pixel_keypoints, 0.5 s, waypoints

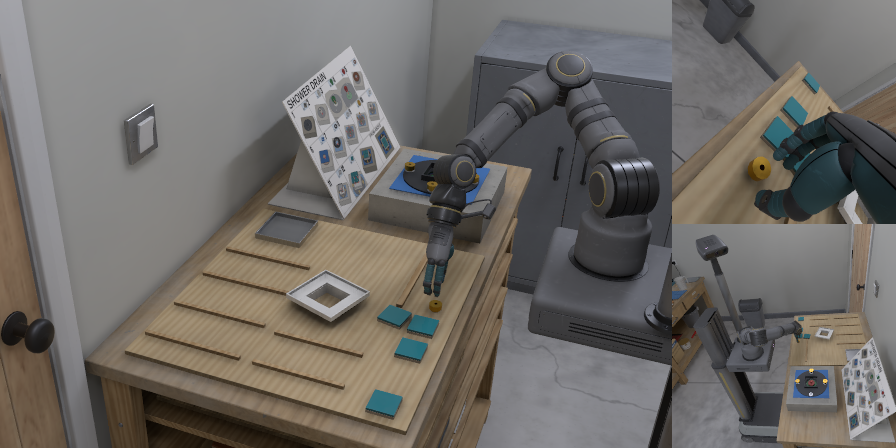R 193 115 1579, -1 86 51, -38 46 -80, 32, tips 12 17 104, 18 61 105, 4 62 105. Base. Camera 947, 2 -86 -50

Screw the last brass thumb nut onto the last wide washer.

R604523495602595493596614495t500500500i500500500m500500500 B500500500
